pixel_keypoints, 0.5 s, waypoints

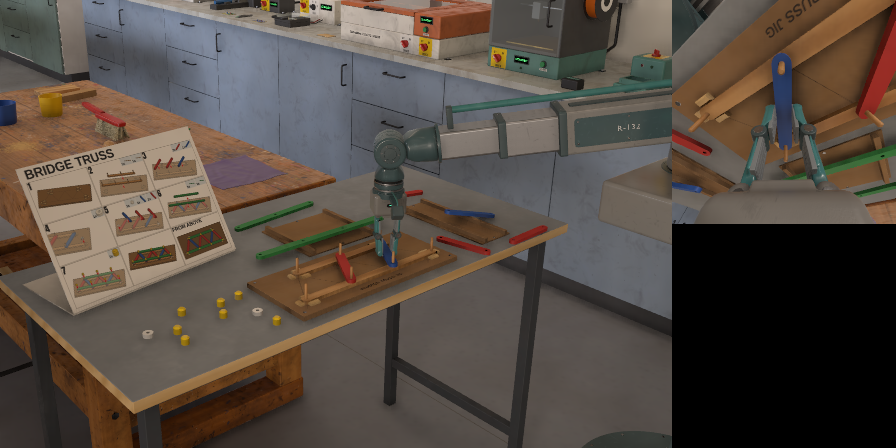R 112 52 1848, -1 92 39, -98 7 -18, 19. Base. Camera 790, 1 -92 -38

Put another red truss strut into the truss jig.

R551454499561529499538531498
